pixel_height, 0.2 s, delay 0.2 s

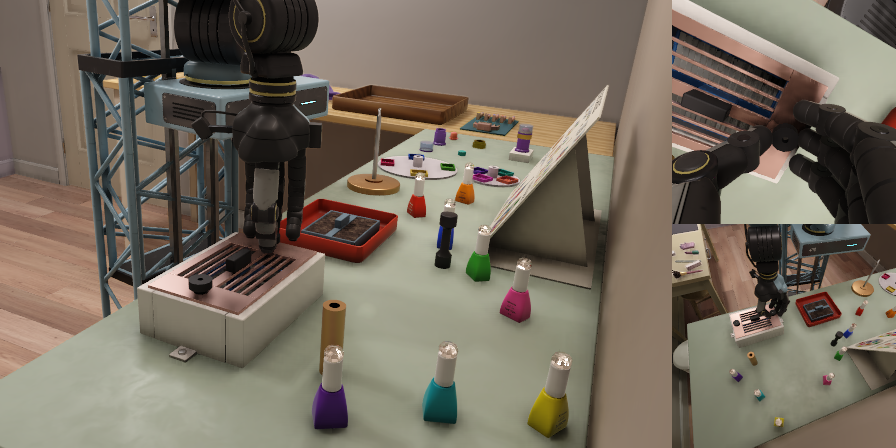R -73 313 772, 0 100 1, 4 -1 100, 23, tips 0 -23 177, 30 17 178, 0 23 179, -30 17 178. Camera 407, 2 36 93, 100 -6 0

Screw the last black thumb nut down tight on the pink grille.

R268229092502522500484t500521490i500493496m500486494r500493496
